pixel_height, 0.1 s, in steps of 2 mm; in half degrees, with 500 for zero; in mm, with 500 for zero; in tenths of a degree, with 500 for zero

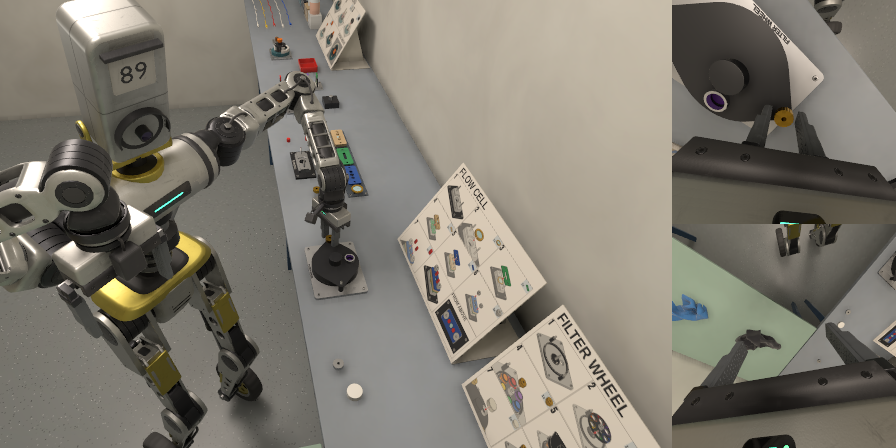R -265 521 402, 0 100 0, 55 0 84, 110. L 12 933 944, 0 100 0, -63 0 77, 34. Base. Camera 1833, 2 68 73, 100 -3 0

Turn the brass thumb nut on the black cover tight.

L329237450500447500500 B500500500
